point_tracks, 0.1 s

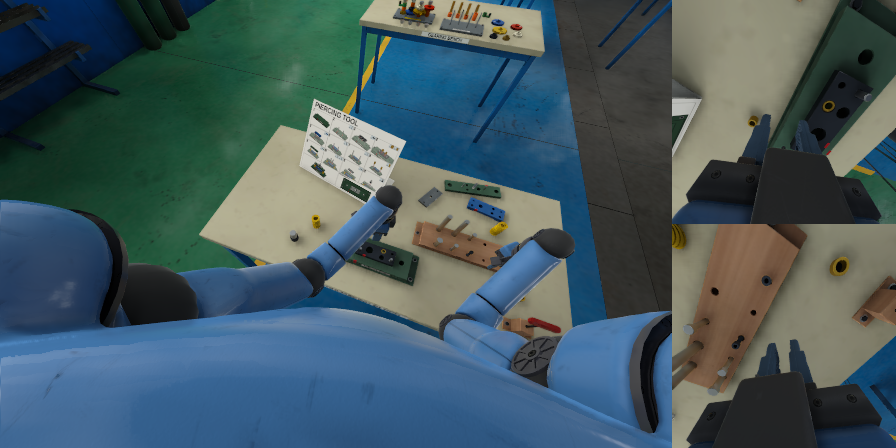R 532 153 745, 0 47 88, 35 83 -44, 18. L 152 32 841, 0 47 88, -13 87 -47, 38. Base. Camera 831, 0 -47 -88
0: (521.1, 256.8, 0.639)
1: (491.0, 263.7, 0.754)
2: (498.7, 274.3, 0.737)
10: (381.3, 215.5, 0.735)
11: (375.1, 238.6, 0.827)
12: (375.8, 224.9, 0.854)
base: (0.000, 0.000, 0.000)

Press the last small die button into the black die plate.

0: (520.7, 256.6, 0.640)
1: (490.8, 263.6, 0.755)
2: (498.4, 274.2, 0.738)
10: (374.1, 206.5, 0.769)
11: (368.7, 229.6, 0.861)
12: (369.9, 216.6, 0.888)
